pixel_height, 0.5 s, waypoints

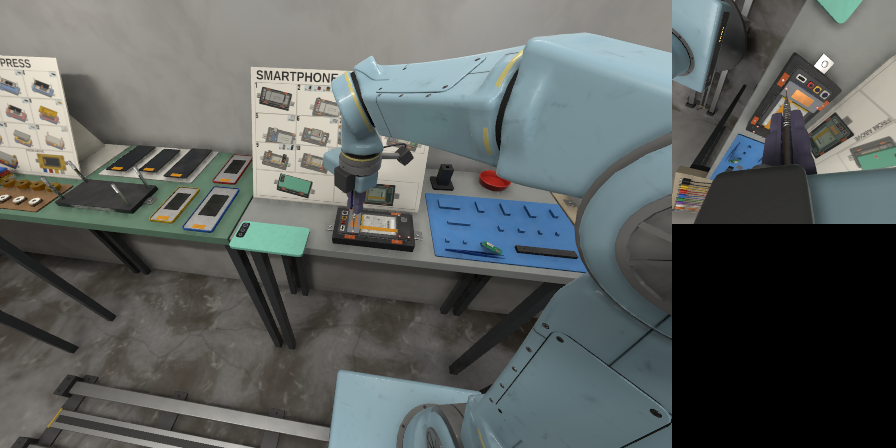R 39 322 360, 0 100 0, -62 0 78, 7. Base. Head 8 46. Camera 427, 0 72 70, 100 0 0

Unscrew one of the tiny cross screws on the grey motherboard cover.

R354206102500562499493 B500500500
